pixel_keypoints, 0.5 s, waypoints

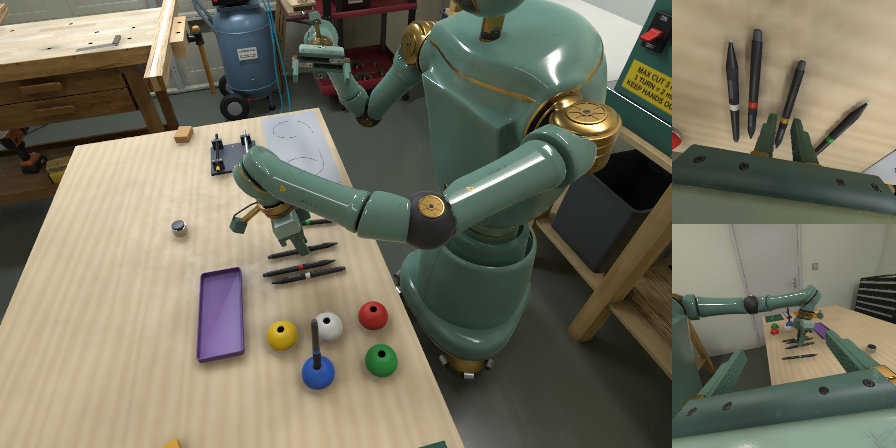R -34 -343 928, 3 75 -66, -100 -3 -9, 110. L -71 44 827, 28 63 72, -23 -69 69, 21. Camera 635, -4 -71 -70

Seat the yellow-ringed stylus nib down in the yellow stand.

R484246500 L444478509464523508467544508
